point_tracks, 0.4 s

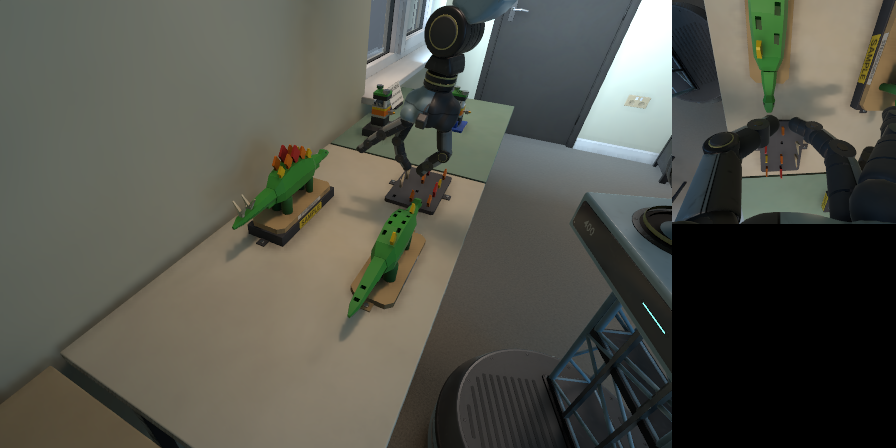R 181 -137 816, -11 76 64, -88 -38 29, 12, tips 0 -18 176, 30 124 157, 0 16 177, -30 122 159. Base. Camera 569, 2 -79 -61
0: (428.7, 113.4, 0.739)
1: (420.5, 165.7, 0.811)
2: (407.5, 161.1, 0.821)
3: (0.000, -0.018, 0.176)
4: (0.030, 0.124, 0.157)
5: (0.000, 0.016, 0.177)
6: (-0.030, 0.122, 0.159)
base: (0.000, 0.000, 0.000)

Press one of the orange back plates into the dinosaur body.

0: (428.8, 119.5, 0.832)
1: (422.1, 166.0, 0.904)
2: (410.0, 161.9, 0.914)
3: (0.000, -0.019, 0.175)
5: (0.000, 0.017, 0.178)
6: (-0.030, 0.125, 0.156)
